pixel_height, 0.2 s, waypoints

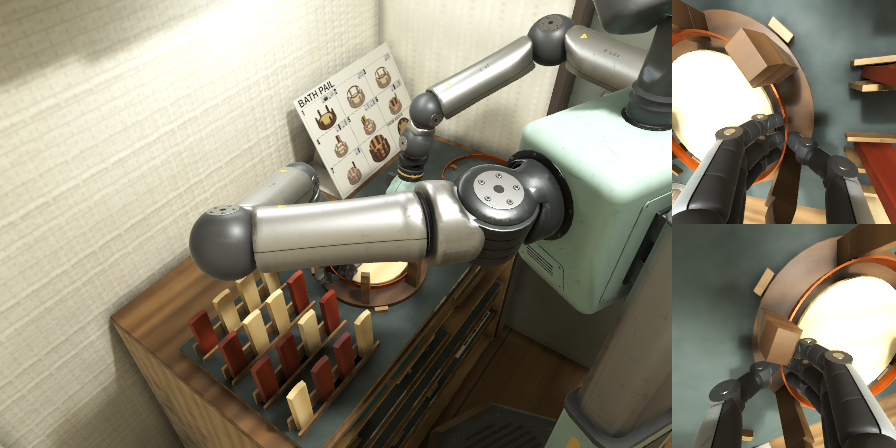R 106 888 919, -15 97 -16, -67 -22 -71, 1, tips 0 -13 145, 23 9 147, 0 5 146, -23 8 146. L -42 888 780, 18 97 15, -73 23 -64, 0, tips 0 12 145, 23 -8 147, 0 -6 146, -23 -9 147. Base. Camera 951, -4 68 73, 100 5 0

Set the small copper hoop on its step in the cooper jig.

R398228063500500500505t500497499i500505500m500506500r500505500 L338273063500500500506t500503500i500496500m500494500r500495500
